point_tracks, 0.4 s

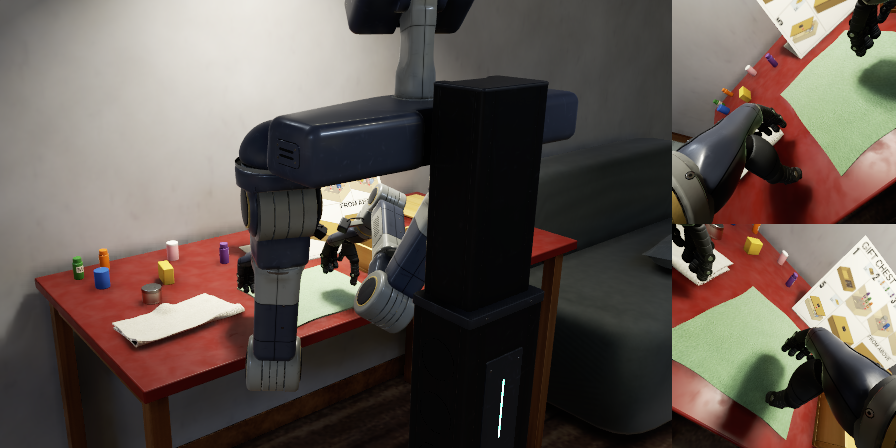R 10 117 1647, -4 93 36, -70 -28 66, 71, tips 15 4 124, 21 89 125, 4 89 126, -13 90 122, -28 92 108. L -154 155 1528, -4 93 36, 46 34 -82, 71, tips 15 -4 125, 21 -90 125, 4 -89 125, -12 -90 122, -27 -90 109. Base. Camera 1452, 0 -95 -31
0: (341.7, 225.3, 1.604)
1: (353.0, 279.2, 1.617)
2: (325.9, 266.5, 1.677)
3: (0.015, 0.004, 0.124)
4: (0.021, 0.089, 0.125)
5: (0.004, 0.089, 0.126)
6: (-0.013, 0.090, 0.122)
7: (-0.028, 0.092, 0.108)
10: (264.4, 243.2, 1.484)
11: (272.4, 302.6, 1.490)
12: (256.8, 285.3, 1.565)
13: (0.015, -0.004, 0.125)
14: (0.021, -0.090, 0.125)
15: (0.004, -0.089, 0.125)
16: (-0.012, -0.090, 0.122)
17: (-0.027, -0.090, 0.109)
base: (0.000, 0.000, 0.000)

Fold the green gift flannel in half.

0: (373.1, 230.1, 1.613)
1: (384.2, 283.7, 1.626)
2: (356.3, 271.1, 1.685)
3: (0.015, 0.003, 0.124)
5: (0.004, 0.090, 0.126)
7: (-0.027, 0.092, 0.109)
10: (297.2, 248.8, 1.491)
11: (305.1, 307.9, 1.497)
12: (288.0, 290.4, 1.572)
13: (0.015, -0.003, 0.124)
14: (0.021, -0.090, 0.126)
15: (0.004, -0.090, 0.125)
17: (-0.027, -0.092, 0.108)
